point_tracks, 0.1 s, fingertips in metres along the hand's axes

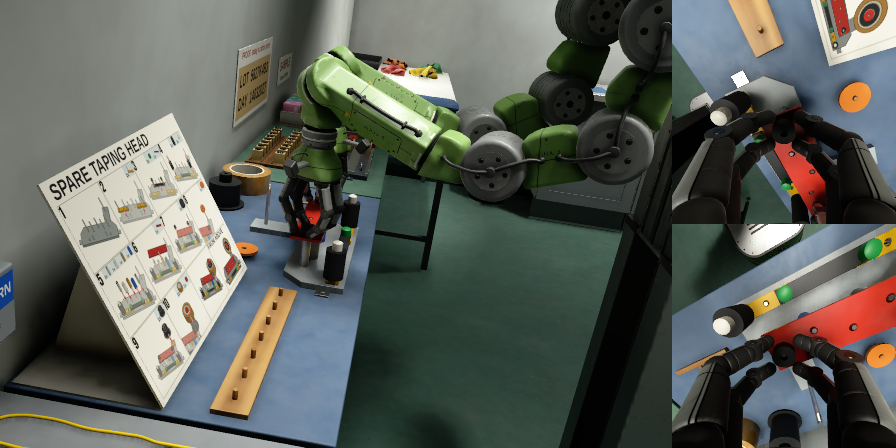R -28 -57 1366, -12 93 35, -51 25 -83, 20, tips 18 -18 147, 18 18 146, -18 18 146, -18 -18 147. L -49 3 1202, -13 93 36, -84 -29 46, 20, tips 19 18 147, 18 -18 146, -18 -18 147, -18 18 146. Base. Camera 525, 13 -93 -35
0: (328.2, 137.2, 1.324)
1: (326.2, 192.7, 1.383)
2: (315.8, 196.8, 1.350)
3 thumb: (0.018, -0.018, 0.147)
4 index: (0.018, 0.018, 0.146)
5 middle: (-0.018, 0.018, 0.146)
6 ring: (-0.018, -0.018, 0.147)
10: (315.4, 160.3, 1.159)
11: (298.7, 221.5, 1.211)
12: (316.8, 228.0, 1.193)
13 thumb: (0.019, 0.018, 0.147)
14 index: (0.018, -0.018, 0.146)
15 middle: (-0.018, -0.018, 0.147)
16 ring: (-0.018, 0.018, 0.146)
base: (0.000, 0.000, 0.000)

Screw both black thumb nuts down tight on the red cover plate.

0: (328.6, 137.4, 1.324)
1: (322.4, 191.9, 1.385)
2: (320.8, 198.0, 1.348)
4 index: (0.018, 0.018, 0.147)
10: (315.3, 160.0, 1.159)
11: (296.4, 222.7, 1.203)
12: (318.7, 226.1, 1.201)
14 index: (0.018, -0.018, 0.147)
15 middle: (-0.018, -0.018, 0.146)
